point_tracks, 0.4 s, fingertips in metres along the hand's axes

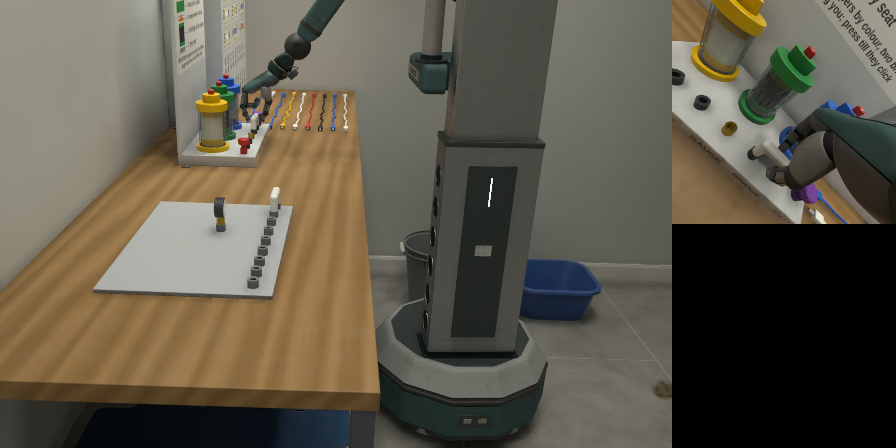R -236 -313 1974, -7 91 40, -100 -5 -6, 14, tips 16 27 124, 16 68 125, 7 43 72. Base. Camera 518, 3 -93 -37
0: (255.2, 74.5, 1.926)
1: (260.0, 116.1, 1.976)
2: (248.3, 115.4, 1.973)
3 thumb: (0.016, 0.027, 0.124)
4 index: (0.016, 0.068, 0.125)
5 middle: (0.007, 0.043, 0.072)
base: (0.000, 0.000, 0.000)

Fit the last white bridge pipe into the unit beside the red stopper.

0: (258.8, 65.9, 1.917)
1: (264.8, 108.0, 1.964)
2: (252.1, 107.4, 1.963)
3 thumb: (0.015, 0.025, 0.124)
4 index: (0.015, 0.069, 0.125)
5 middle: (0.007, 0.044, 0.074)
base: (0.000, 0.000, -0.001)
